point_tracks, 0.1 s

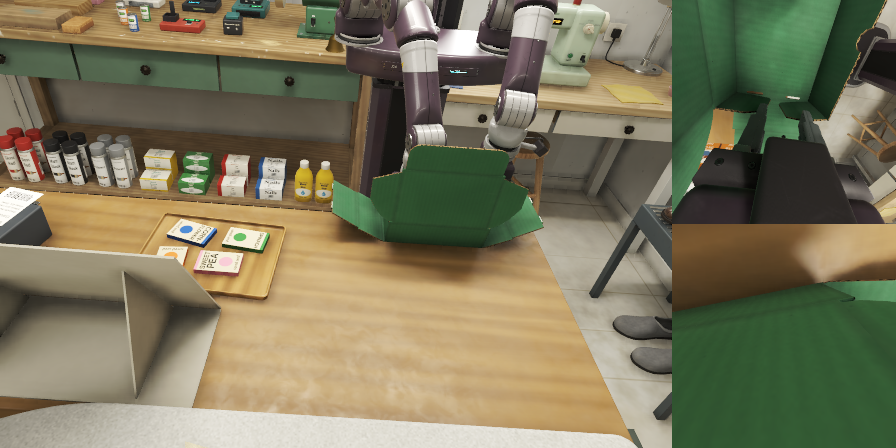R 155 -11 1053, -6 64 77, -100 -6 -3, 32. L 320 -55 1033, -7 71 70, 2 -70 71, 47. Base. Camera 1473, 7 -78 -62
0: (414.5, 180.1, 0.961)
1: (415.8, 218.7, 1.054)
2: (392.7, 217.3, 1.053)
10: (497.2, 153.7, 0.949)
11: (477.5, 188.3, 1.057)
12: (483.5, 208.4, 1.009)
base: (0.000, 0.000, 0.000)

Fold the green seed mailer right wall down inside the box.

0: (413.2, 183.7, 0.969)
1: (414.8, 221.0, 1.063)
2: (391.9, 219.6, 1.061)
10: (495.3, 159.3, 0.955)
11: (476.3, 194.8, 1.060)
12: (481.9, 213.2, 1.015)
